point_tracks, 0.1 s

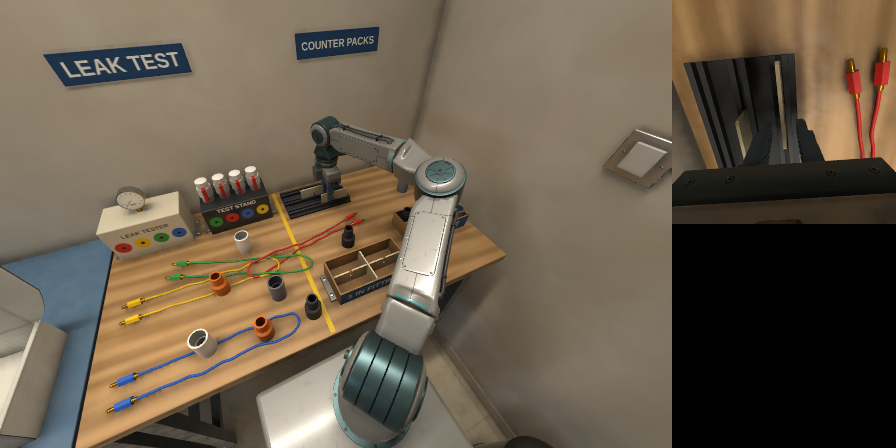R -28 -107 877, 0 69 72, 41 66 -63, 29. Base. Head -26 46. Camera 608, 0 -70 -72
0: (326.1, 162.4, 0.791)
1: (324.2, 188.3, 0.892)
2: (329.7, 196.5, 0.862)
base: (0.000, 0.000, 0.000)
head: (-0.449, 0.800)

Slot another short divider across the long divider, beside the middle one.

0: (326.1, 164.2, 0.795)
1: (324.3, 189.8, 0.897)
2: (329.7, 198.0, 0.866)
head: (-0.451, 0.800)
